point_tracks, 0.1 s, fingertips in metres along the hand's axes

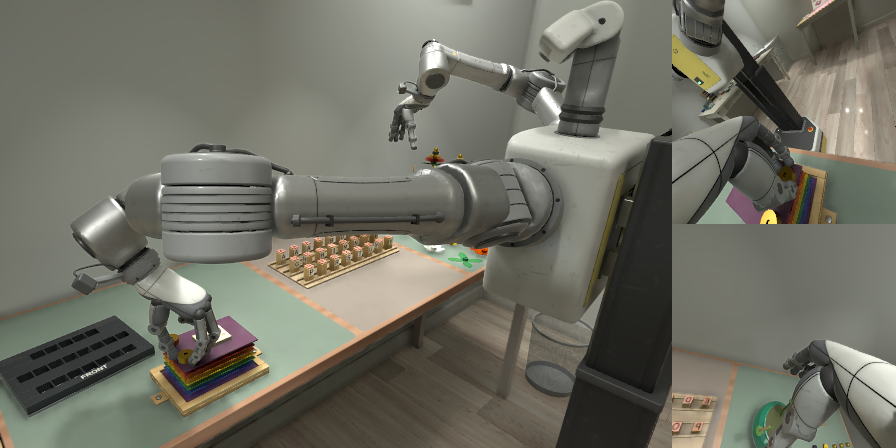R 198 -247 1356, -5 93 37, -31 -36 88, 104, tips 9 -10 133, 25 112 135, 7 113 135, -11 113 131. L -246 211 741, -4 93 37, -100 -5 0, 19, tips 15 -31 134, 26 -66 135, 4 -67 135, -11 -46 60. Base. Camera 569, 5 -93 -36
0: (405.5, 98.9, 1.312)
1: (410.8, 144.7, 1.301)
2: (392.5, 136.3, 1.410)
3 thumb: (0.009, -0.010, 0.133)
4 index: (0.025, 0.112, 0.135)
5 middle: (0.007, 0.113, 0.135)
6 ring: (-0.011, 0.113, 0.131)
10: (178.3, 287.5, 0.697)
11: (172.4, 351.5, 0.741)
12: (196.3, 352.6, 0.741)
13 thumb: (0.015, -0.031, 0.134)
14 index: (0.026, -0.066, 0.135)
15 middle: (0.004, -0.067, 0.135)
16 ring: (-0.011, -0.046, 0.060)
base: (0.000, 0.000, 0.000)

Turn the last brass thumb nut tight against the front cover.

0: (405.6, 99.0, 1.312)
1: (410.8, 144.7, 1.301)
2: (392.5, 136.3, 1.410)
10: (178.5, 287.2, 0.698)
11: (172.5, 351.1, 0.742)
12: (196.6, 352.3, 0.742)
13 thumb: (0.015, -0.031, 0.133)
14 index: (0.026, -0.066, 0.134)
15 middle: (0.004, -0.068, 0.135)
16 ring: (-0.011, -0.046, 0.061)
